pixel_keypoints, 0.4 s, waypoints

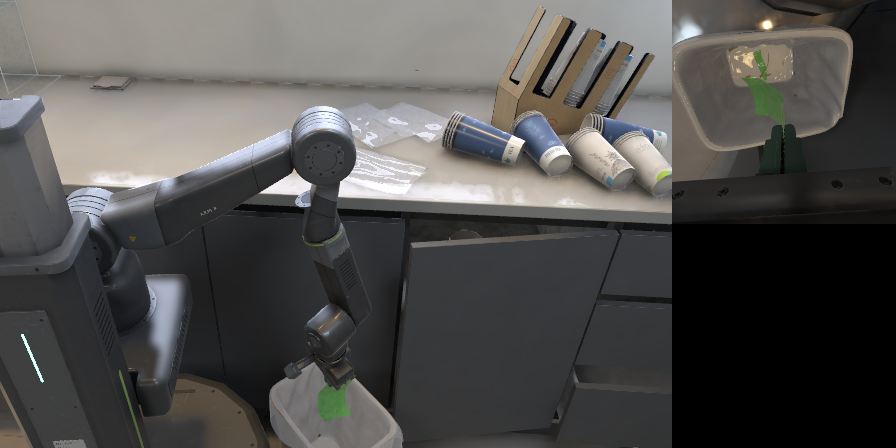R -12 346 1255, 1 63 77, -61 -61 51, 1. Camera 1422, 1 -82 -57

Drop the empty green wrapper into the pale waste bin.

R493720527495757527492749524
